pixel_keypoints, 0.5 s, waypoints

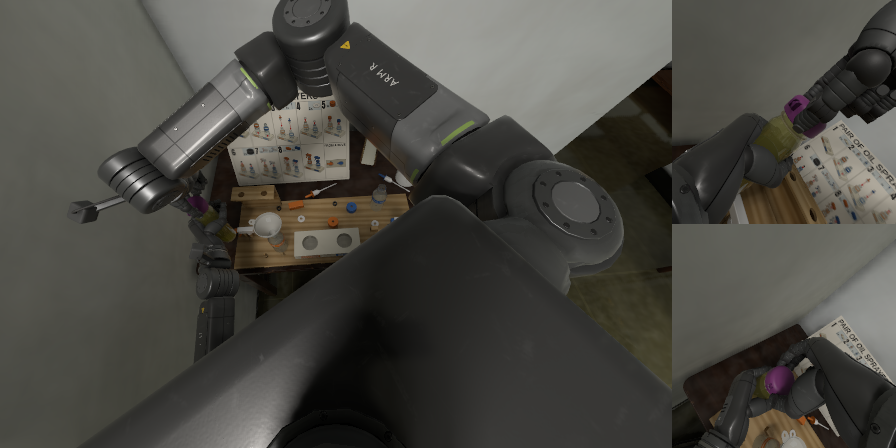R -330 -45 524, 1 45 89, -50 -77 40, 39, tips 15 19 124, 25 73 125, 6 74 125, -10 40 62, -21 39 56. L -319 -52 617, 26 -79 55, 97 23 -11, 0, tips 16 -40 120, 22 -52 123, 5 -46 121, -11 -46 119, -26 -64 108. Base. Head -36 64. Camera 1454, 0 -43 -90

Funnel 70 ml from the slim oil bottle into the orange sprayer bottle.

R323419501366476513353463490t502528492i497483496m500488497r500501495l500501497 L358525499388472500381469500t501483493i499508497m500501499r500502499l501500500 B500500500 E501500
